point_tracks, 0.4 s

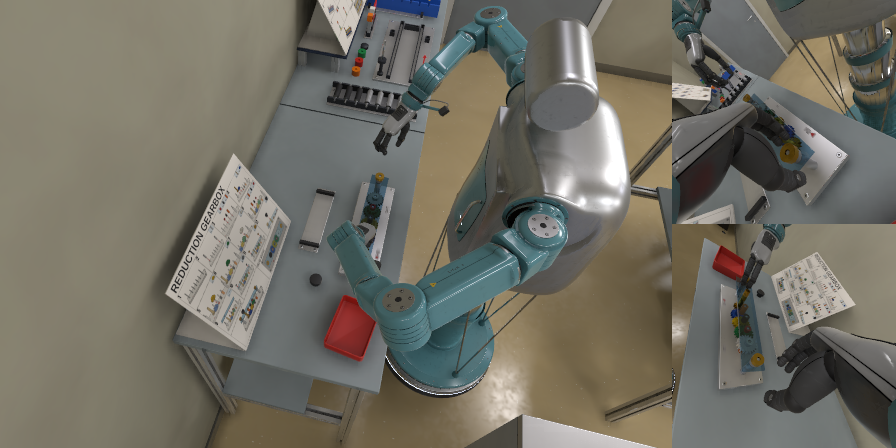R 166 -233 1389, -5 56 83, -82 44 -36, 40, tips 15 19 124, 21 75 125, 4 75 125. L 71 77 1260, -5 57 82, -43 72 -54, 53, tips 15 -13 124, 21 -80 125, 4 -81 126. Base. Camera 1180, 5 -56 -82
0: (396.7, 115.6, 1.290)
1: (398.0, 141.9, 1.400)
2: (382.3, 149.6, 1.378)
3: (0.015, 0.019, 0.124)
4: (0.021, 0.075, 0.125)
5: (0.004, 0.075, 0.125)
10: (365.6, 226.2, 1.162)
11: (355.4, 261.3, 1.241)
12: (366.1, 241.2, 1.280)
13: (0.015, -0.013, 0.124)
14: (0.021, -0.080, 0.125)
15: (0.004, -0.081, 0.126)
base: (0.000, 0.000, 0.000)

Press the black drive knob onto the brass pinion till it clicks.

0: (397.7, 112.2, 1.290)
1: (398.8, 138.5, 1.400)
2: (383.7, 146.7, 1.377)
4: (0.021, 0.074, 0.125)
10: (365.7, 225.7, 1.160)
11: (362.6, 262.1, 1.238)
12: (359.8, 239.2, 1.279)
13: (0.015, -0.013, 0.125)
14: (0.021, -0.080, 0.126)
